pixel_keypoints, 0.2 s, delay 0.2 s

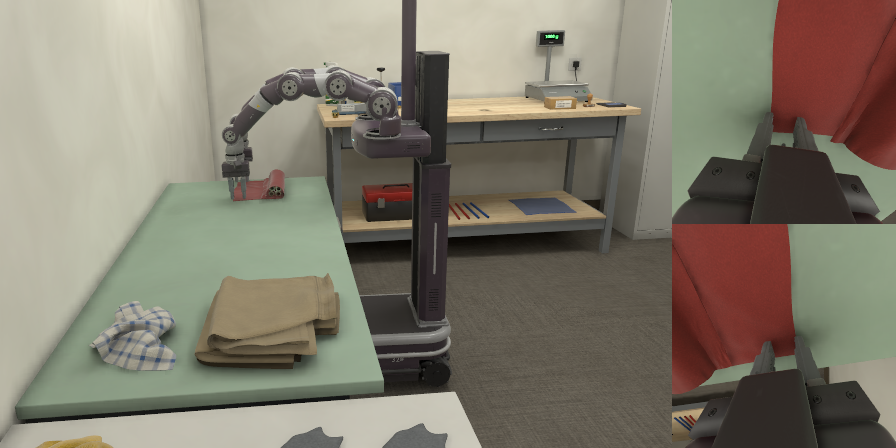R -378 -183 2391, 2 95 32, -100 5 -7, 31. L -357 -106 2175, 4 95 32, 100 -6 6, 31. Base. Camera 759, -2 -95 -32

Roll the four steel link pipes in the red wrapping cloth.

R404389501 L399410501 B500500500
